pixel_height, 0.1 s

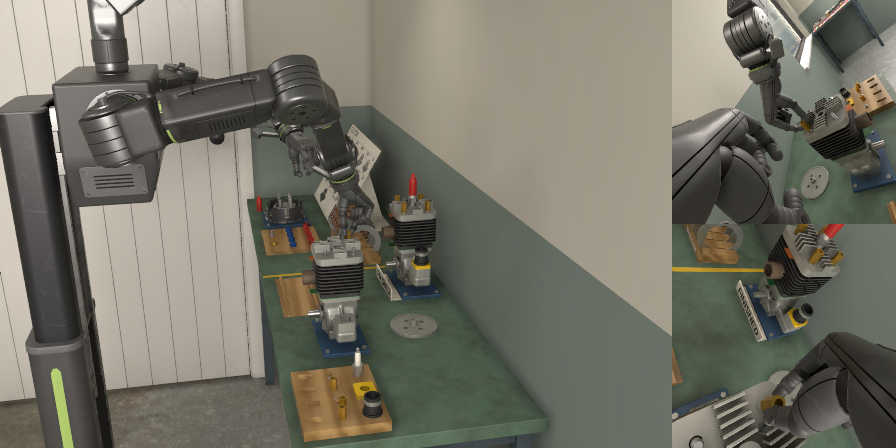R 20 538 1456, -19 97 -16, 73 25 63, 3, tips 12 28 105, 13 48 106, 6 38 53, -9 36 47, -18 35 43. L -82 463 1633, 17 95 -26, -51 31 80, 18, tips 14 -18 90, 14 -60 91, 5 -36 62, -8 -34 55, -18 -32 50. Base. Camera 776, -1 34 94, 100 2 0

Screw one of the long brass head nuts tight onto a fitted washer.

R348230238500570500498t503521493i504482492m500500500r500500500l500500500 L304176313500500500501t500500500i500500500m500500500r500500500l501500500 B500500500
